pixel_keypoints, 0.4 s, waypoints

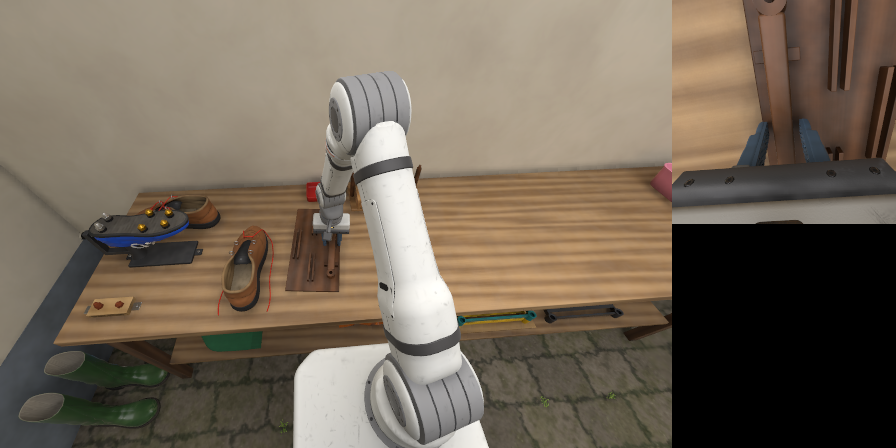R -14 59 905, 0 64 77, -100 -1 2, 36. Base. Head -5 50. Camera 761, 0 -64 -77

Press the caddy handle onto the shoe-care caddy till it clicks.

R494490501498525501492525500 B500500500
